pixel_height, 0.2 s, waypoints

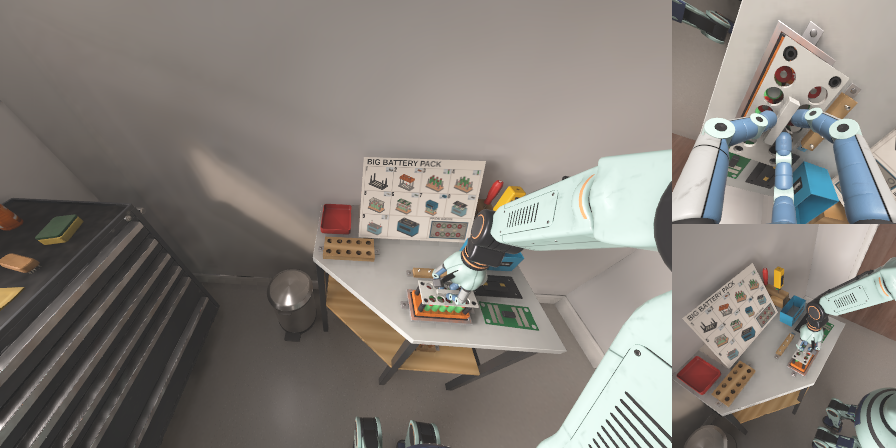R 309 573 300, 0 100 5, 7 -5 100, 19, tips 0 -17 146, 15 8 147, -15 8 147. Base. Camera 682, 0 72 69, 100 0 0

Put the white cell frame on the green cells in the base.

R447289103500500500485t500504499i492496496m507496497
